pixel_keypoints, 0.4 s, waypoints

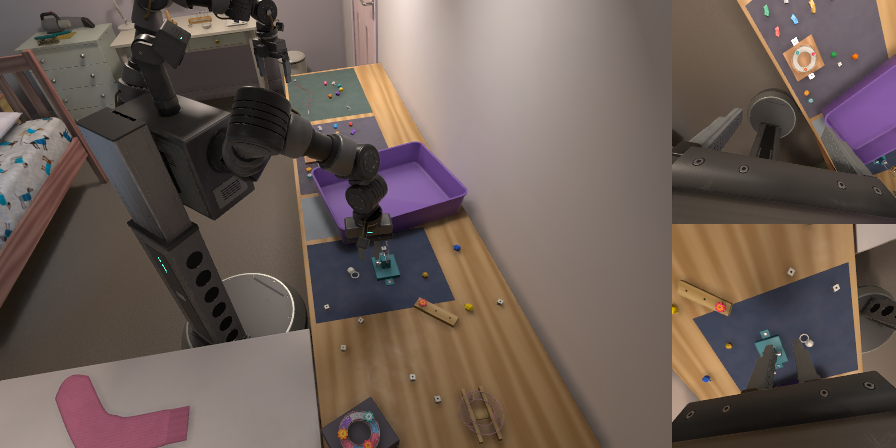R 86 79 1028, 9 72 69, -99 10 3, 25. L -210 -512 1373, 8 72 69, 81 36 -47, 110. Base. Camera 926, -8 -72 -69

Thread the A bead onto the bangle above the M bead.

R508589434520635437502633442 L432224501 B500500500
